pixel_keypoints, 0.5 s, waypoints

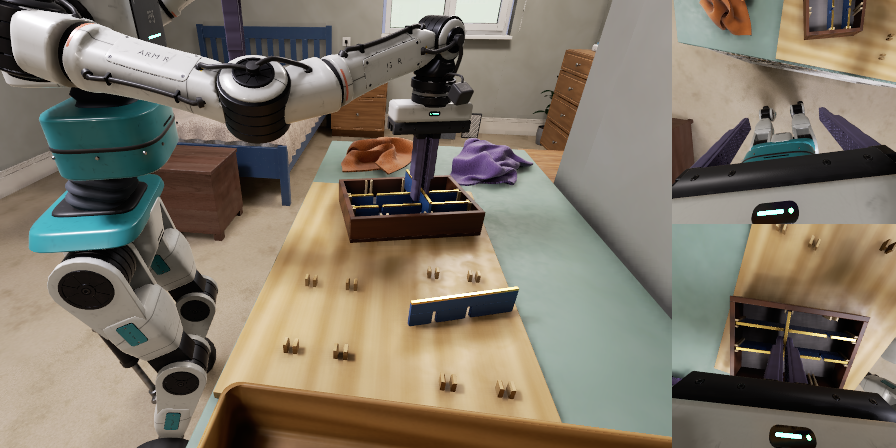R 155 -58 700, 0 86 50, -99 6 -10, 4. L -185 -305 722, 0 86 50, 18 50 -85, 128. Base. Camera 373, 0 -86 -50

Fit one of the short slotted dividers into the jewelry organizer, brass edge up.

R588375516585467514576468515 B500500500
